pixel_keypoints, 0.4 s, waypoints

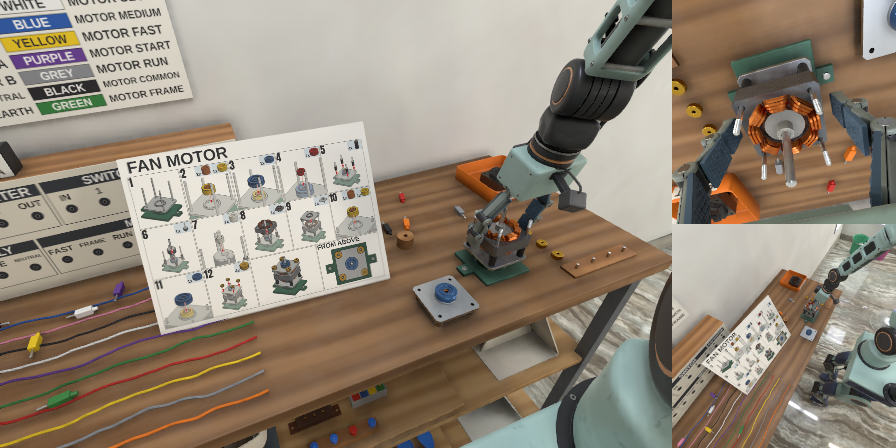R 305 14 643, -3 64 77, -94 24 -24, 100. Base. Camera 489, -6 -81 -59

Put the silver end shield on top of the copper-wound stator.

R706363400699440416642464412
